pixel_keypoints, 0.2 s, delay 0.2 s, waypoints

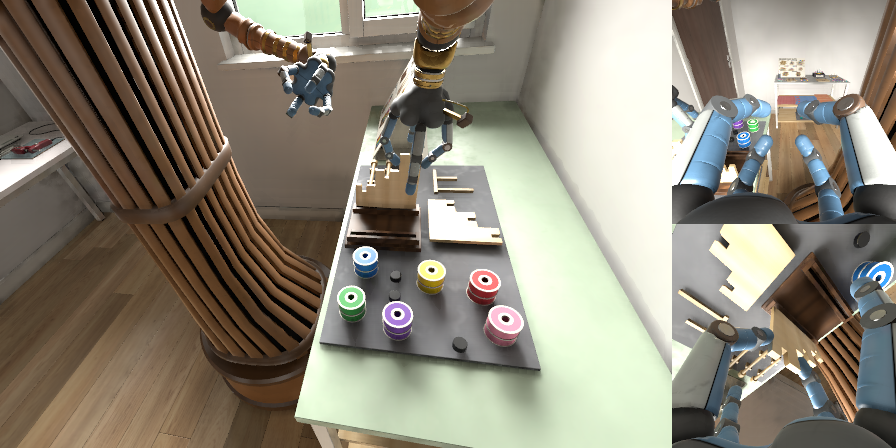R 181 -154 771, -2 73 68, -98 -14 12, 46, tips 0 -32 178, 115 0 177, 0 33 179, -116 0 176. L -88 -319 817, -17 67 -72, -77 -55 -33, 55, tips 0 38 179, 37 0 179, 0 -37 179, -37 0 179. Base. Camera 602, -11 -74 -66

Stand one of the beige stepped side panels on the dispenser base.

R585334500585407501565403499t500507497i501500499m500488495r500500500 L475288501452297500477328502t500500500i500500500m500500500r500500500 B500499500
